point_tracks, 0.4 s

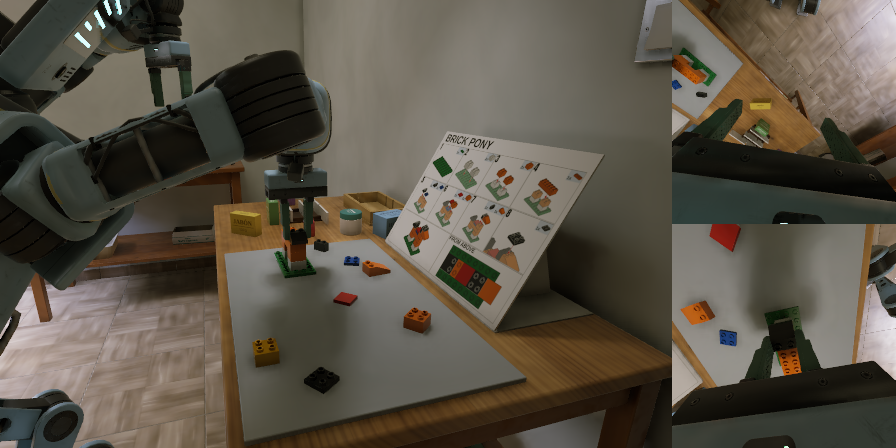R -76 16 803, 0 96 29, -95 9 -31, 31. L -368 -276 927, 0 95 30, -77 -19 61, 110. Base. Camera 347, 0 -95 -30
0: (294.6, 170.1, 0.768)
1: (308.6, 230.0, 0.811)
2: (283.3, 232.4, 0.795)
10: (164.9, 42.8, 0.892)
11: (157.0, 100.4, 0.967)
12: (187.5, 100.8, 0.888)
base: (0.000, 0.000, 0.000)

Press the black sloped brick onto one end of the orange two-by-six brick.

0: (295.5, 173.2, 0.767)
1: (306.7, 233.2, 0.808)
2: (287.0, 235.2, 0.796)
10: (165.1, 42.9, 0.892)
11: (157.2, 100.5, 0.968)
12: (187.7, 100.9, 0.888)
